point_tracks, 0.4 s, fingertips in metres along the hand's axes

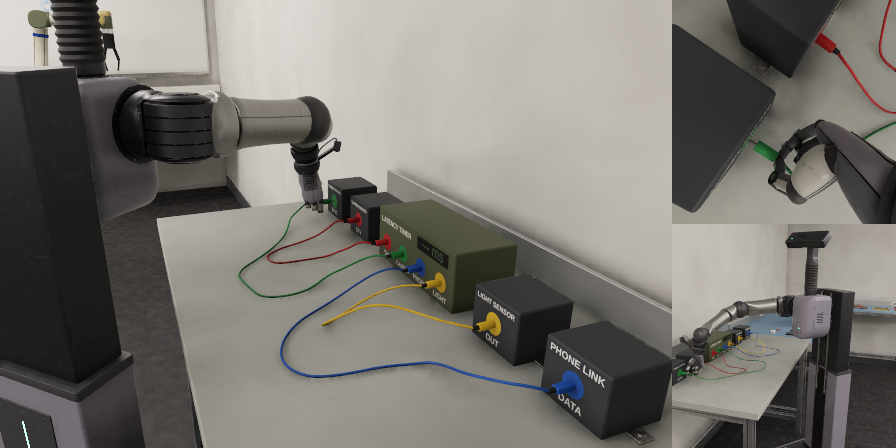R -48 -51 1441, 4 42 91, 14 89 -42, 0, tips 14 30 90, 16 44 92, 6 38 53, -8 35 47. Base. Camera 1292, -1 -94 -33
0: (313.6, 181.5, 1.332)
1: (316.5, 200.4, 1.445)
2: (317.4, 207.0, 1.436)
3 thumb: (0.014, 0.030, 0.090)
4 index: (0.016, 0.044, 0.092)
5 middle: (0.006, 0.038, 0.053)
6 ring: (-0.008, 0.035, 0.047)
base: (0.000, 0.000, 0.000)

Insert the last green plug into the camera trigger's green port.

0: (318.6, 181.0, 1.334)
1: (320.1, 199.9, 1.447)
2: (321.1, 206.7, 1.438)
3 thumb: (0.016, 0.041, 0.084)
4 index: (0.018, 0.034, 0.085)
